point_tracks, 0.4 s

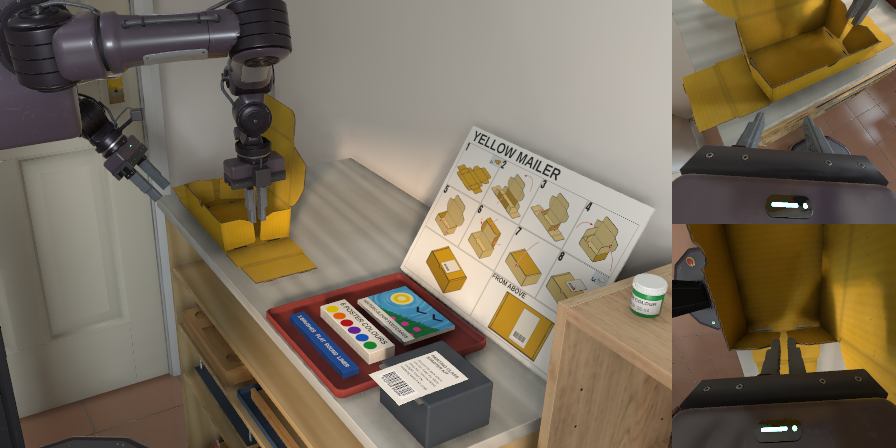R -157 -18 1592, 0 90 44, 88 -21 42, 10. L -380 -75 1723, 66 69 29, -6 44 -90, 54. Base. Camera 748, 0 -90 -44
0: (253.0, 157.5, 1.539)
1: (248.9, 215.4, 1.586)
2: (262.8, 212.4, 1.598)
10: (116.6, 147.9, 1.689)
11: (153.4, 194.9, 1.690)
12: (162.5, 181.2, 1.757)
base: (0.000, 0.000, 0.000)

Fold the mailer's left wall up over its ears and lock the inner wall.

0: (252.9, 161.3, 1.542)
1: (248.1, 219.2, 1.588)
2: (262.9, 216.0, 1.602)
10: (111.1, 131.0, 1.776)
11: (146.1, 175.8, 1.777)
12: (155.0, 163.3, 1.844)
